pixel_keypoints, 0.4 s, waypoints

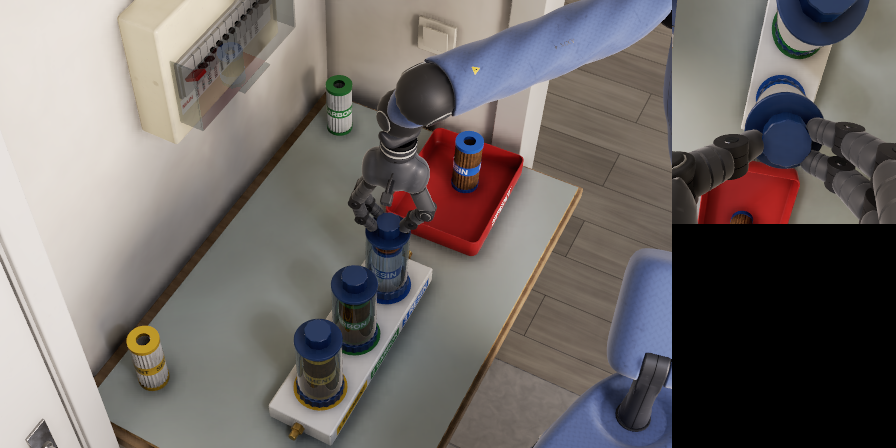R 94 -7 1794, -3 62 79, -95 -25 17, 32, tips 0 -28 176, 15 28 178, -15 26 177. Camera 2472, -1 -63 -77

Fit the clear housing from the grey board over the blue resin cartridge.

R554423500569494501535491499t500495500i500504500m500505501
